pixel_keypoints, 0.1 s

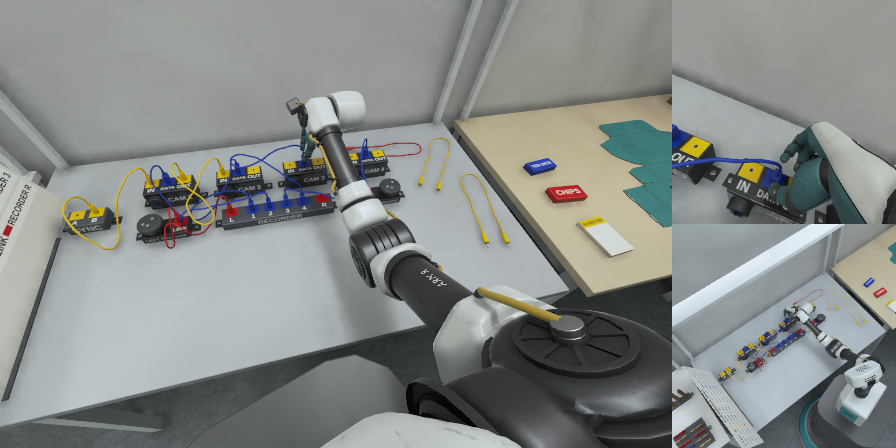R -87 -197 802, -36 62 70, -21 -78 59, 17, tips 15 24 124, 15 70 125, 6 43 72, -10 40 63, -22 39 57. Base. Head -29 50. Camera 1403, 3 -60 -80

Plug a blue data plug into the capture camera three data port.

R481333499469397502467386496t500501500i500499500m500500501r500500502l501500502 B500500500
